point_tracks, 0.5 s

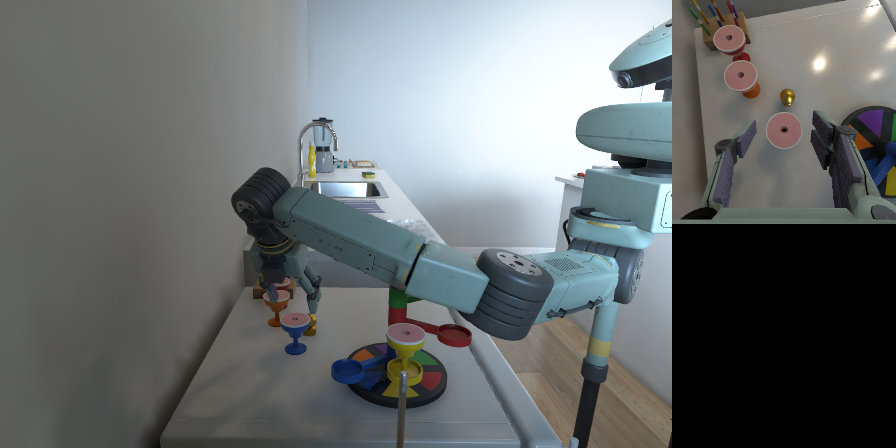R -80 138 786, 12 72 68, 97 6 -24, 70. Base. Camera 1292, 0 -97 -25
0: (279.2, 253.3, 0.704)
1: (270.4, 293.4, 0.796)
2: (315.5, 298.5, 0.775)
base: (0.000, 0.000, 0.000)

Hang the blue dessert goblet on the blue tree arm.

0: (280.1, 272.8, 0.713)
1: (271.6, 310.2, 0.806)
2: (316.0, 315.8, 0.784)
